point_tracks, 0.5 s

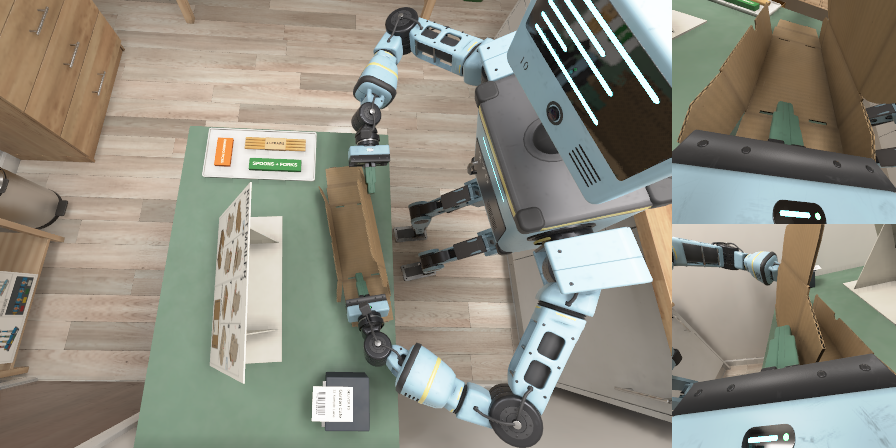R 99 -97 857, 6 99 -10, -100 5 -8, 0. L 69 159 901, -17 -75 64, 99 -13 11, 0. Base. Camera 1770, 5 -28 -96
0: (367.1, 147.2, 0.868)
1: (373.6, 188.4, 0.858)
2: (366.6, 188.7, 0.856)
10: (367.9, 315.1, 0.824)
11: (361.5, 276.3, 0.902)
12: (354.9, 277.3, 0.900)
base: (0.000, 0.000, 0.000)

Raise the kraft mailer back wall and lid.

0: (356.6, 154.0, 0.896)
1: (361.1, 194.4, 0.889)
2: (354.3, 194.5, 0.888)
10: (367.5, 313.5, 0.838)
11: (361.7, 276.2, 0.919)
12: (355.1, 277.2, 0.917)
